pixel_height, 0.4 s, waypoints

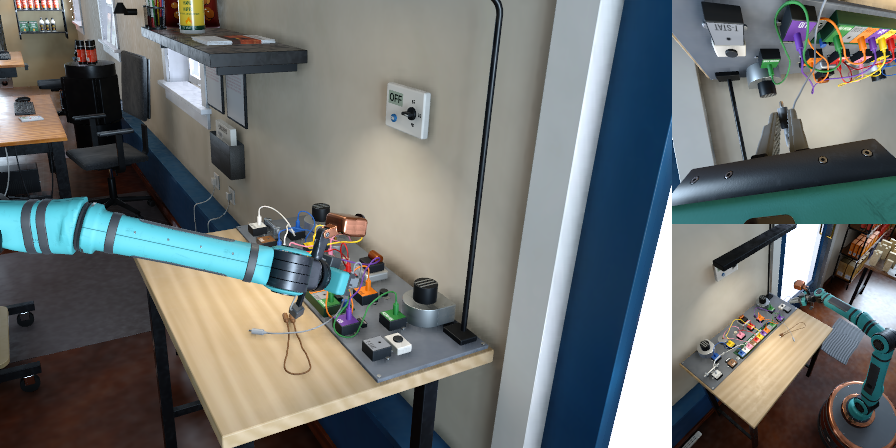R 40 615 1176, 54 46 71, -79 0 61, 12. Camera 802, 1 38 93, 100 -2 0

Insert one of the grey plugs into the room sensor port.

R377316109500500499488
